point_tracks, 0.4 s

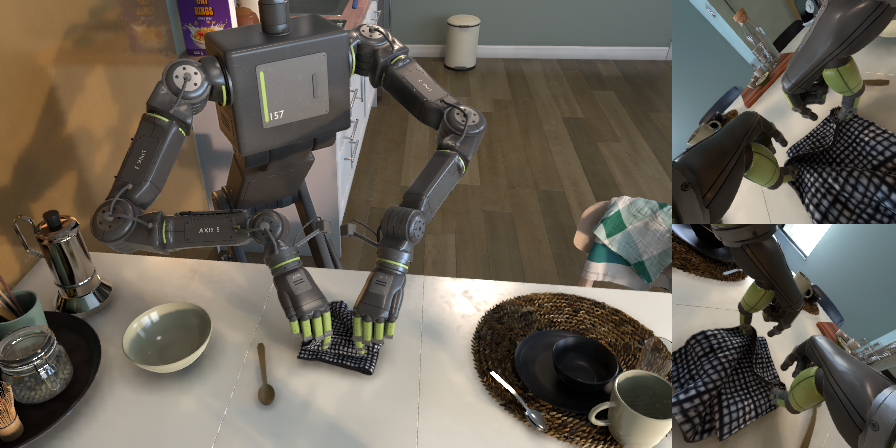R -34 211 1032, 12 89 45, 50 34 -80, 18, tips 15 24 124, 15 70 125, 6 44 74, -10 41 65, -21 39 59. L 57 215 1015, -4 90 44, 43 -39 82, 17, tips 15 -24 124, 15 -70 126, 6 -43 74, -10 -40 66, -22 -39 60. Camera 814, -4 -82 -58
0: (307.8, 282.1, 0.978)
1: (312.1, 331.0, 1.047)
2: (321.6, 341.2, 1.017)
3: (0.015, 0.024, 0.124)
4: (0.015, 0.070, 0.125)
5: (0.006, 0.044, 0.074)
6: (-0.010, 0.041, 0.065)
7: (-0.021, 0.039, 0.059)
10: (370.1, 284.6, 0.962)
11: (369.9, 334.4, 1.030)
12: (362.0, 345.8, 0.999)
13: (0.015, -0.024, 0.124)
14: (0.015, -0.070, 0.126)
15: (0.006, -0.043, 0.074)
16: (-0.010, -0.040, 0.066)
17: (-0.022, -0.039, 0.060)

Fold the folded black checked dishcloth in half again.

0: (299.5, 270.3, 0.943)
1: (304.6, 321.7, 1.012)
2: (314.2, 331.9, 0.982)
3: (0.015, 0.023, 0.124)
4: (0.015, 0.069, 0.125)
6: (-0.010, 0.041, 0.066)
7: (-0.021, 0.039, 0.060)
10: (369.4, 273.4, 0.930)
11: (369.2, 325.6, 0.998)
12: (361.0, 337.2, 0.967)
14: (0.015, -0.069, 0.126)
